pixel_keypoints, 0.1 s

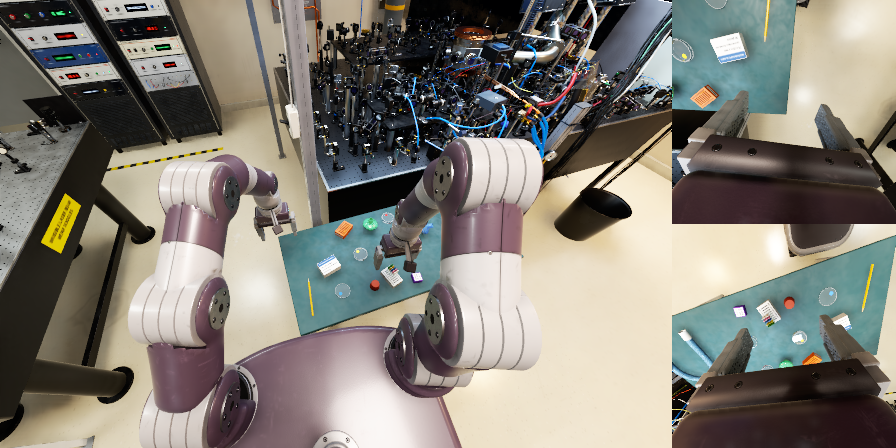R 174 112 725, 0 61 79, -98 16 -12, 94. L -190 31 803, 0 61 79, -98 16 -12, 94. Base. Camera 918, 0 -61 -79

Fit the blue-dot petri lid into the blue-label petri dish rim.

R565522498574549498538559499 L435477498425517499459508499 B504472536
